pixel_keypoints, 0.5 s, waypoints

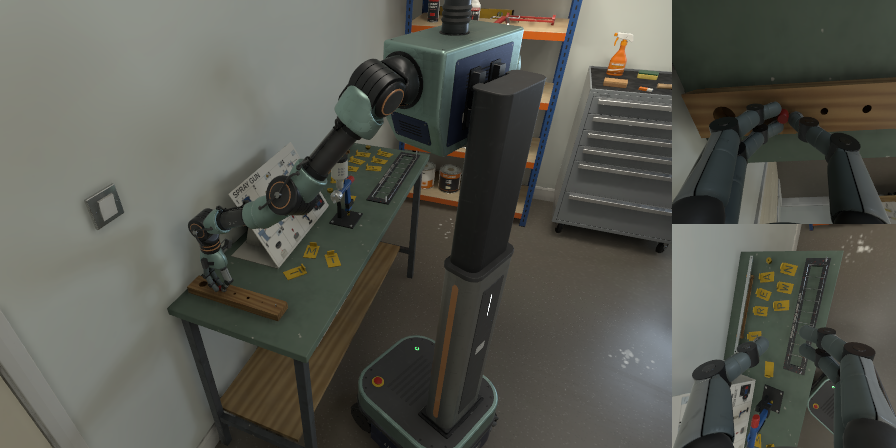R 266 -472 1745, -17 45 88, 95 30 3, 33, tips 0 -26 145, 12 25 147, -12 24 147. L -360 193 1391, 4 82 57, 87 26 -43, 6, tips 0 13 146, 12 -11 146, -12 -8 147. Base. Camera 979, -3 -82 -57

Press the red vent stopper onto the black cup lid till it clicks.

R576285500559314500574323500t500500500i500500500m500500499 L377546500386593502382590499t500489496i500509497m500506497 B500500500
